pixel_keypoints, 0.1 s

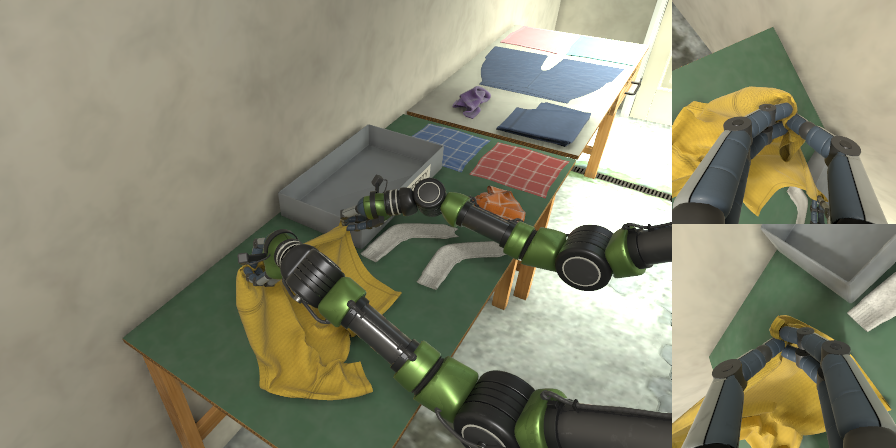R 33 -3 1312, -55 31 78, 84 19 51, 0, tips 0 -8 145, 12 4 146, -12 2 147. L -165 92 1047, -54 31 78, -16 -95 27, 0, tips 0 11 144, 12 0 146, -12 -1 145. Base. Camera 1004, -4 -78 -62

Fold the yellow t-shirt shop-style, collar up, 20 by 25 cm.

R536476511505498510511500510t500529481i500478488m500476486 L440547514413563513414577513t500473484i500522487m500520488 B500500500
